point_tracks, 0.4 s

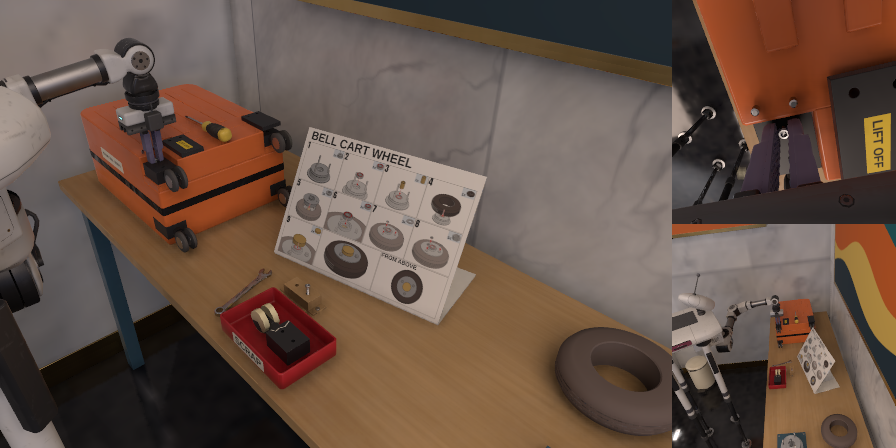R -411 -154 1217, 0 84 55, 74 -37 56, 10. Base. Camera 745, 0 -84 -55
0: (143.4, 104.4, 1.151)
1: (147.8, 157.0, 1.209)
2: (159.9, 153.1, 1.225)
base: (0.000, 0.000, 0.000)

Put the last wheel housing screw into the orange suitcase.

0: (143.7, 104.9, 1.152)
1: (145.2, 158.4, 1.206)
2: (163.1, 152.7, 1.230)
